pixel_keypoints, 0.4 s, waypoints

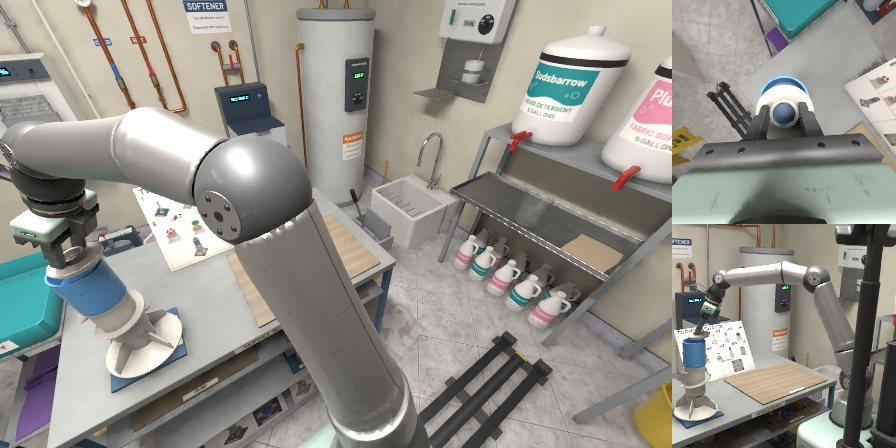R -500 53 499, -43 69 58, 0 -64 77, 41. Base. Camera 736, 0 -76 -65

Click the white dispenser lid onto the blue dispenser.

R219479514219561521240532505 B500500500
